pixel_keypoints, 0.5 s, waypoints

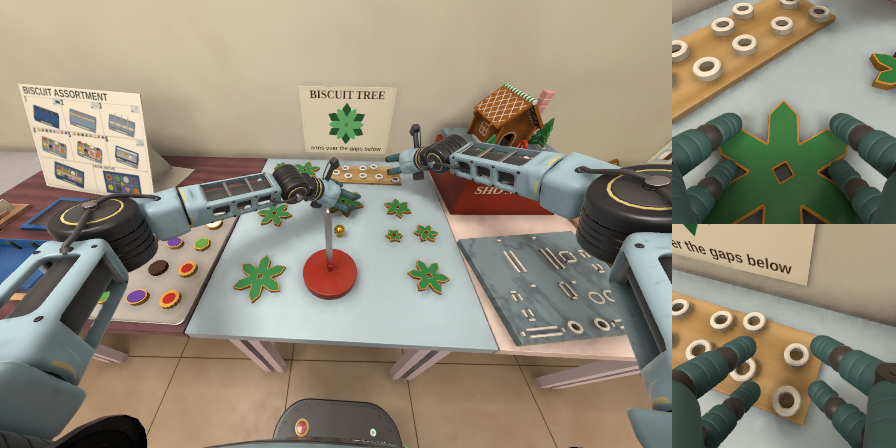R 195 -190 714, -23 -16 96, 96 -22 20, 36, tips 19 -26 131, 19 26 131, -19 26 131, -19 -26 131. L 28 -86 679, 59 1 81, 68 54 -50, 57, tips 19 38 129, 19 -35 128, -19 -42 128, -19 41 128. Base. Head 3 47. Camera 464, 0 -68 -73

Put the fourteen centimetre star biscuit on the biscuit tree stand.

R582403505553412506566409503t500500500i500499500m500499500r500501500 L483439474516457481501441475t500497494i500504493m500511493r500490493 B500500500 E501500
